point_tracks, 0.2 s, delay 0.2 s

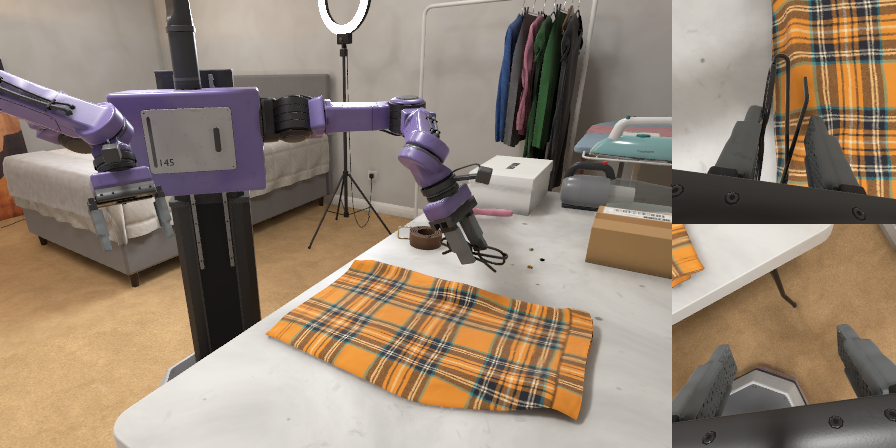R -349 26 754, 32 94 -7, -80 23 -56, 92. L 263 52 818, 48 87 13, -67 46 -58, 41. Camera 444, -2 -94 -34
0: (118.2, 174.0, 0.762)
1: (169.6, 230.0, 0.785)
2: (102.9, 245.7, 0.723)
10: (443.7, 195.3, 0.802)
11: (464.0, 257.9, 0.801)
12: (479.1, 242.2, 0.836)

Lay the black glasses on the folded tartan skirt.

0: (118.1, 174.0, 0.762)
1: (169.5, 230.0, 0.785)
2: (102.8, 245.8, 0.723)
10: (450.8, 223.1, 0.710)
11: (473.7, 293.8, 0.707)
12: (490.9, 276.5, 0.737)
